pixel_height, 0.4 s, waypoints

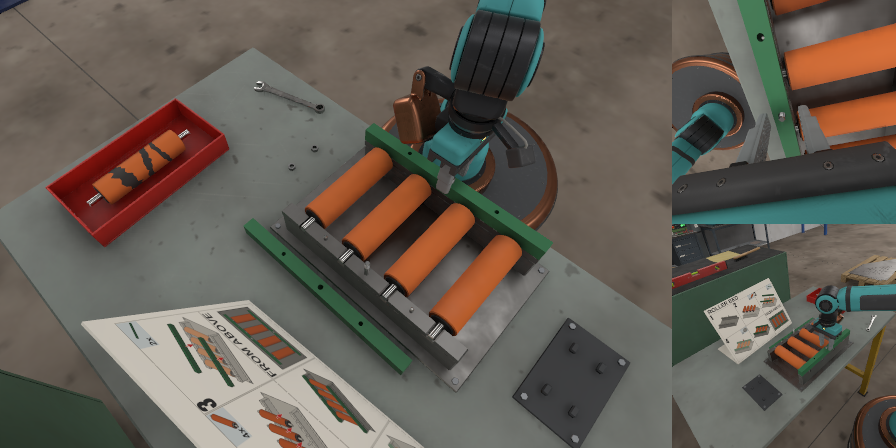R 173 546 404, 0 100 0, -69 0 -72, 36. Camera 650, -2 86 50, 100 2 0

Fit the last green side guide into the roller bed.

R372217137500500500500
